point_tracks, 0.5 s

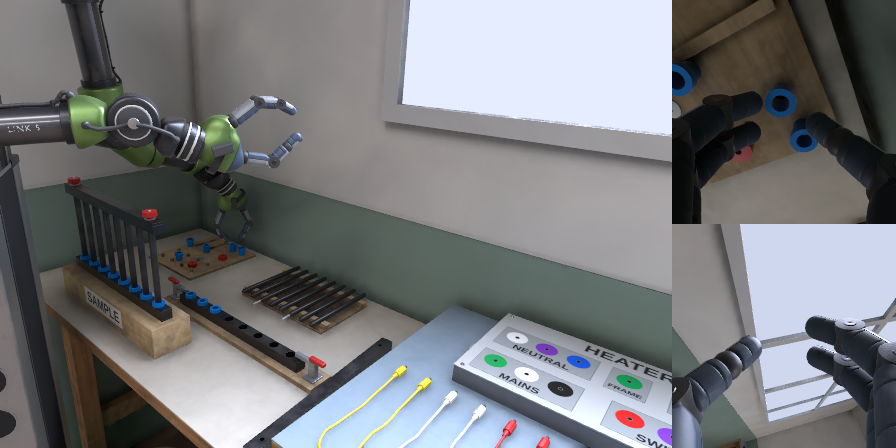R -77 -162 796, 92 -32 24, -20 -89 -41, 30, tips 0 -24 146, 12 23 147, -12 23 147. L -321 37 1523, -4 94 33, 95 -6 31, 30, tips 0 24 145, 12 -23 146, -12 -23 147. Base. Camera 619, 3 -94 -34
0: (216.5, 144.5, 0.767)
1: (291.7, 138.3, 0.806)
2: (284.2, 108.6, 0.786)
3: (0.000, -0.024, 0.146)
4: (0.012, 0.023, 0.147)
5: (-0.012, 0.023, 0.147)
10: (231.3, 197.9, 1.483)
11: (240.4, 234.2, 1.530)
12: (224.3, 235.4, 1.515)
13: (0.000, 0.024, 0.145)
14: (0.012, -0.023, 0.146)
15: (-0.012, -0.023, 0.147)
base: (0.000, 0.000, 0.000)

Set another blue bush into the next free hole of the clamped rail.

0: (216.6, 144.5, 0.767)
1: (291.7, 138.3, 0.806)
2: (284.2, 108.6, 0.786)
10: (231.0, 200.2, 1.489)
11: (240.3, 236.2, 1.537)
12: (224.1, 237.5, 1.521)
14: (0.012, -0.023, 0.147)
